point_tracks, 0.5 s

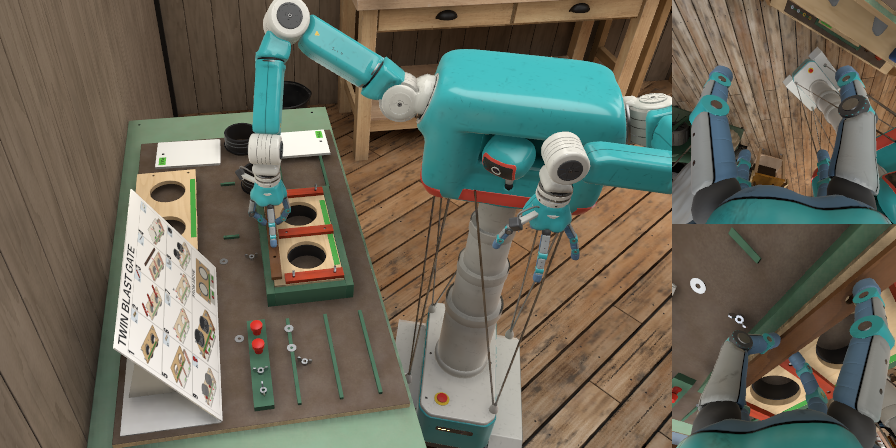R -160 -7 1571, -2 75 67, 99 -10 13, 18, tips 0 -15 121, 86 0 116, 0 17 122, -88 0 115. L 381 48 1222, -2 75 67, -98 -14 12, 126, tips 0 73 123, 73 0 123, 0 -73 123, -73 0 123. Base. Camera 1135, 2 -75 -67
0: (266.9, 181.5, 1.491)
1: (261.8, 220.9, 1.568)
2: (277.3, 219.4, 1.573)
3: (0.000, -0.015, 0.121)
4: (0.086, 0.000, 0.116)
5: (0.000, 0.017, 0.122)
6: (-0.088, 0.000, 0.115)
10: (550.4, 199.8, 1.142)
11: (496.1, 242.8, 1.231)
12: (574.3, 253.9, 1.213)
13: (0.000, 0.073, 0.123)
14: (0.073, 0.000, 0.123)
15: (0.000, -0.073, 0.123)
16: (-0.073, 0.000, 0.123)
base: (0.000, 0.000, 0.000)

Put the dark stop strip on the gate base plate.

0: (268.5, 183.4, 1.494)
1: (265.3, 222.2, 1.572)
2: (274.6, 221.4, 1.576)
3: (0.000, 0.004, 0.110)
4: (0.081, 0.000, 0.119)
5: (0.000, -0.010, 0.104)
6: (-0.085, 0.000, 0.117)
10: (550.4, 199.8, 1.142)
11: (496.1, 242.7, 1.231)
12: (574.4, 253.8, 1.213)
